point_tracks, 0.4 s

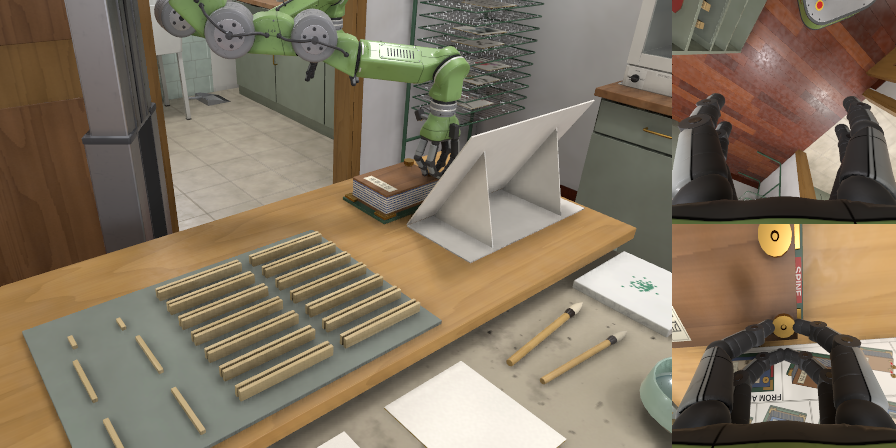R 243 -126 1405, -2 87 49, 83 -26 49, 17, tips 19 -16 146, 18 17 146, -18 4 142, -18 -5 142. L -12 -458 1809, -2 88 48, -96 -16 24, 126, tips 19 74 147, 18 -74 147, -18 -74 147, -18 74 147. Base. Camera 651, 2 -87 -49
0: (440.2, 124.1, 1.346)
1: (429.1, 172.8, 1.396)
2: (440.4, 169.6, 1.414)
3: (0.019, -0.016, 0.146)
4: (0.018, 0.017, 0.146)
5: (-0.018, 0.004, 0.142)
6: (-0.018, -0.005, 0.142)
10: (331.8, 37.6, 1.751)
11: (309.1, 74.9, 1.827)
12: (353.6, 79.3, 1.792)
13: (0.019, 0.074, 0.147)
14: (0.018, -0.074, 0.147)
15: (-0.018, -0.074, 0.147)
16: (-0.018, 0.074, 0.147)
base: (0.000, 0.000, 0.000)

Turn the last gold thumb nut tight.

0: (432.9, 124.7, 1.345)
1: (423.3, 171.0, 1.407)
2: (432.3, 172.5, 1.400)
3: (0.019, 0.014, 0.129)
4: (0.018, -0.027, 0.119)
5: (-0.018, -0.026, 0.120)
6: (-0.018, 0.026, 0.120)
10: (332.0, 37.7, 1.751)
11: (309.2, 74.9, 1.827)
12: (353.8, 79.4, 1.792)
15: (-0.018, -0.073, 0.147)
16: (-0.018, 0.074, 0.146)
